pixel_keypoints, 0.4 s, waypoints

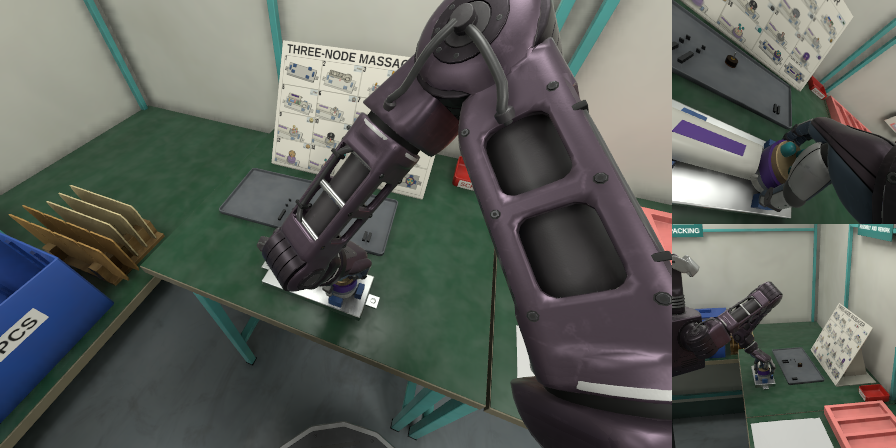R 12 97 532, 3 67 74, 66 -57 49, 54, tips 12 4 104, 20 70 105, 5 70 105, -9 36 47, -18 35 43. Base. Camera 1316, 0 -65 -76

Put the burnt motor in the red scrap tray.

R505514497489603490521554505t500494501i499510500m500511500r500498505l500498505 B500500500
